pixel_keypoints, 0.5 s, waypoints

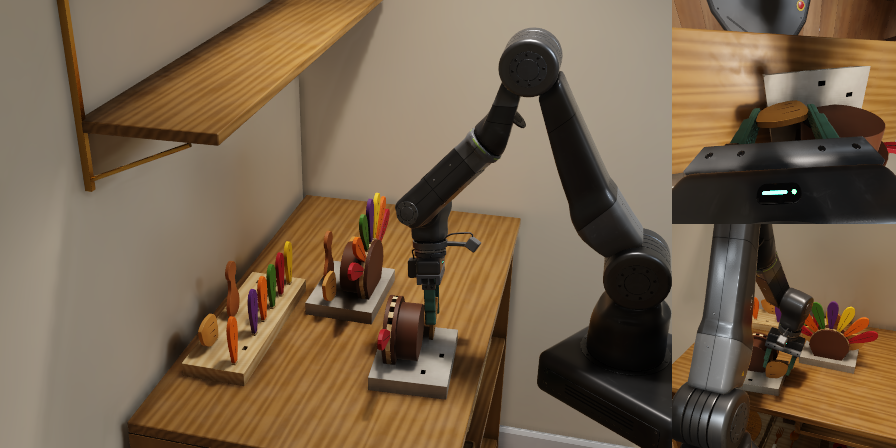R 196 181 1838, 5 98 19, -20 19 -96, 66. Base. Camera 1046, -2 -90 -44

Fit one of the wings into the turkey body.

R593541499597616503592638495 B500500500
